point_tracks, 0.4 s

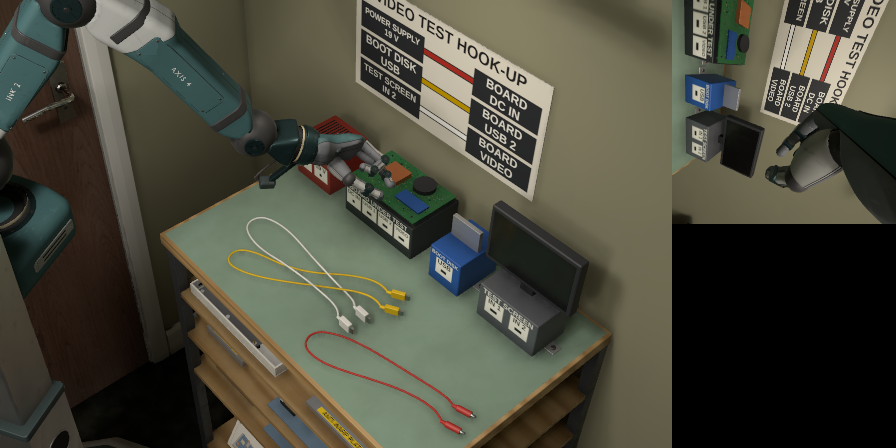R 77 -61 1582, 73 68 0, 55 -58 60, 8, tips 15 30 124, 15 63 125, 6 44 74. Base. Camera 1382, 0 -72 -70
0: (328.5, 136.3, 1.582)
1: (376.9, 190.7, 1.574)
2: (385.7, 181.2, 1.590)
3: (0.015, 0.030, 0.124)
4: (0.015, 0.063, 0.125)
5: (0.006, 0.044, 0.074)
base: (0.000, 0.000, 0.000)

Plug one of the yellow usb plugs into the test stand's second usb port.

0: (328.8, 154.4, 1.609)
1: (376.4, 208.1, 1.601)
2: (385.2, 198.3, 1.618)
3: (0.015, 0.029, 0.125)
4: (0.015, 0.063, 0.126)
